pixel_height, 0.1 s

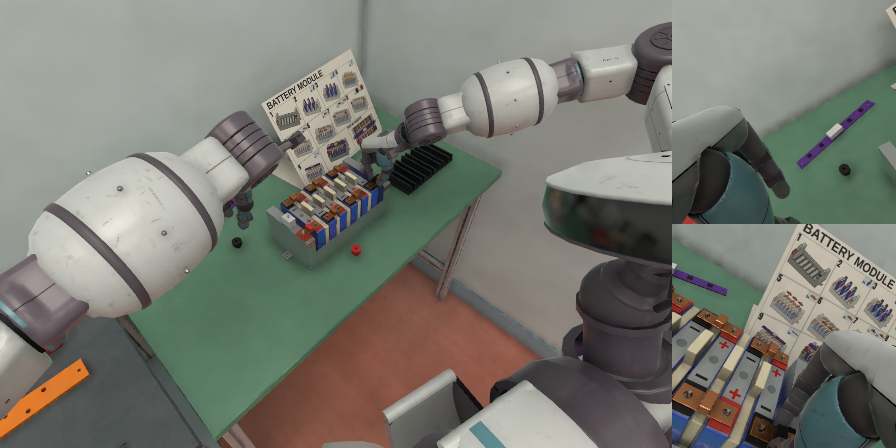R 95 711 800, -1 100 0, -64 0 77, 5, tips 21 39 153, 24 74 155, 9 55 78. L -205 541 504, 0 100 1, 77 0 -64, 11, tips 22 -36 153, 23 -81 155, 9 -54 93. Base. Camera 850, -1 75 66, 100 2 0

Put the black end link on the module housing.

R374175138500500500495t501508498i501493498m500499501 L233214308500500500501t500500500i500500500m500500500 B500500500
